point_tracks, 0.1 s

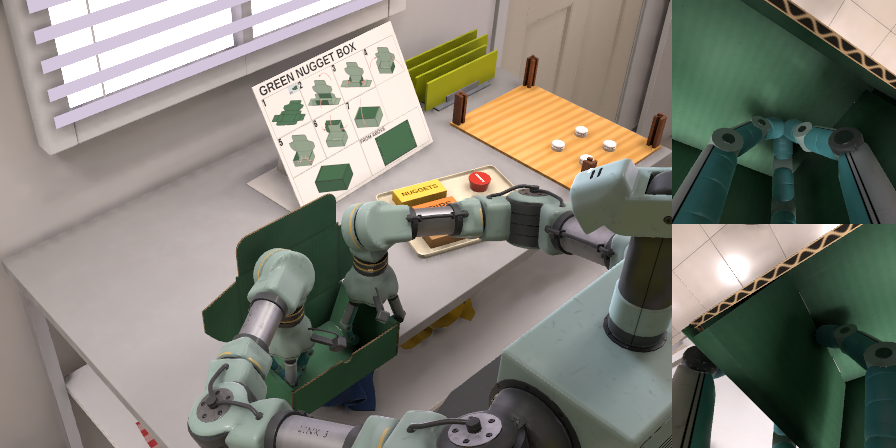R 64 183 1585, 3 76 65, -95 -19 27, 41, tips 0 -22 147, 35 20 147, -20 12 147. L -81 262 1501, 0 77 63, 18 62 -76, 0, tips 0 8 145, 7 -3 146, -6 -4 146. Base. Camera 1164, 0 -78 -63
0: (369.7, 276.6, 1.507)
1: (386.5, 328.1, 1.577)
2: (354.2, 320.8, 1.593)
3: (0.000, -0.022, 0.147)
4: (0.035, 0.020, 0.147)
5: (-0.020, 0.012, 0.147)
10: (285.5, 327.4, 1.425)
11: (288.5, 381.0, 1.493)
12: (286.8, 372.1, 1.508)
13: (0.000, 0.008, 0.145)
14: (0.007, -0.003, 0.146)
15: (-0.006, -0.004, 0.146)
base: (0.000, 0.000, 0.000)

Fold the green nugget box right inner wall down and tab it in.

0: (369.8, 275.8, 1.509)
1: (384.6, 326.8, 1.580)
2: (356.1, 320.2, 1.595)
3: (0.000, -0.017, 0.147)
4: (0.034, 0.020, 0.147)
5: (-0.015, 0.009, 0.147)
10: (285.5, 330.7, 1.428)
11: (288.7, 384.3, 1.496)
12: (287.0, 375.5, 1.511)
13: (0.000, 0.006, 0.145)
14: (0.002, -0.003, 0.145)
15: (-0.003, -0.003, 0.145)
base: (0.000, 0.000, -0.001)
